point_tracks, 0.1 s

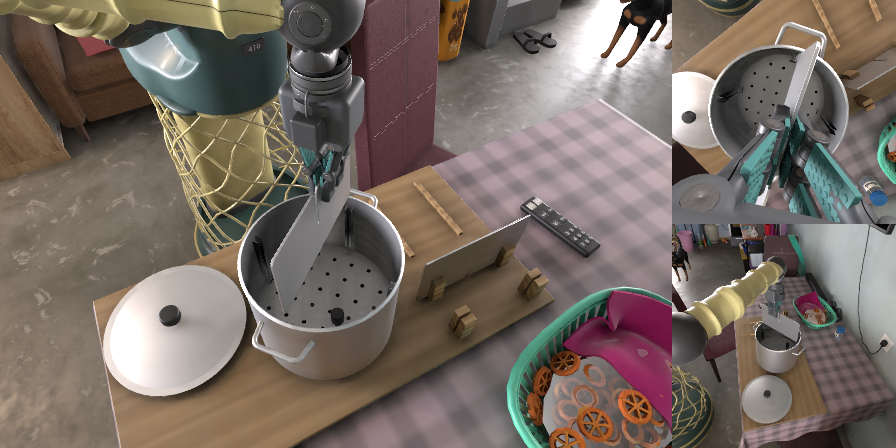R -12 -59 576, 2 61 79, 92 29 -25, 3. Camera 755, -2 -62 -79
0: (321.6, 102.3, 0.481)
1: (317.7, 175.7, 0.579)
2: (333.6, 180.4, 0.573)

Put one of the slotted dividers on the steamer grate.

0: (324.2, 107.2, 0.488)
1: (320.0, 178.9, 0.585)
2: (333.7, 183.1, 0.580)
